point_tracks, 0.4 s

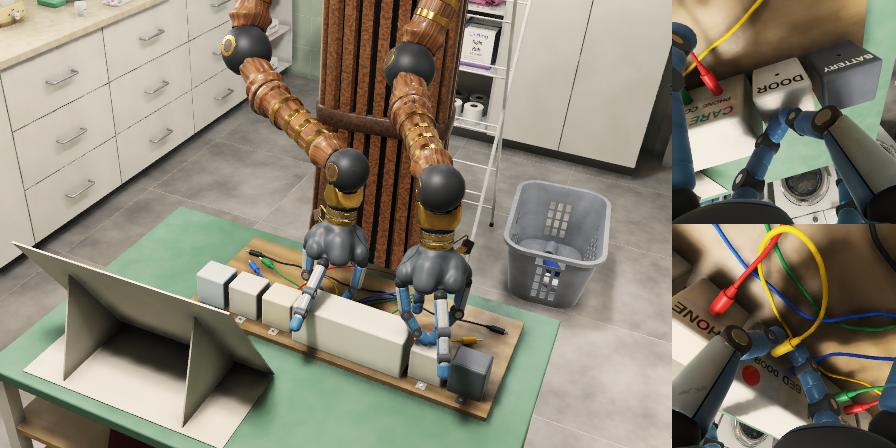R -16 157 1493, -13 91 39, 90 27 -33, 6, tips 0 -11 179, 154 0 149, 3 14 181, -149 0 154. L 169 204 1349, -2 94 35, 100 -1 9, 0, tips 0 6 178, 116 0 177, -1 -6 178, -116 0 177. Camera 1854, 5 -84 -55
0: (335.1, 247.7, 1.446)
1: (321.2, 299.7, 1.497)
2: (333.0, 303.7, 1.488)
3: (0.000, -0.011, 0.179)
4: (0.154, 0.000, 0.149)
5: (0.003, 0.014, 0.181)
6: (-0.149, 0.000, 0.154)
10: (432.9, 275.0, 1.307)
11: (433.8, 335.4, 1.350)
12: (422.9, 335.6, 1.348)
13: (0.000, 0.006, 0.178)
14: (0.116, 0.000, 0.177)
15: (-0.001, -0.006, 0.178)
16: (-0.116, 0.000, 0.177)

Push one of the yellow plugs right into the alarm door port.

0: (336.6, 246.2, 1.450)
1: (324.0, 298.6, 1.499)
2: (333.2, 301.7, 1.492)
3: (0.000, 0.002, 0.173)
5: (0.001, 0.009, 0.179)
6: (-0.149, 0.000, 0.155)
10: (432.4, 279.5, 1.312)
11: (433.0, 339.4, 1.356)
12: (422.2, 339.6, 1.354)
13: (0.000, -0.022, 0.157)
15: (0.000, 0.033, 0.144)
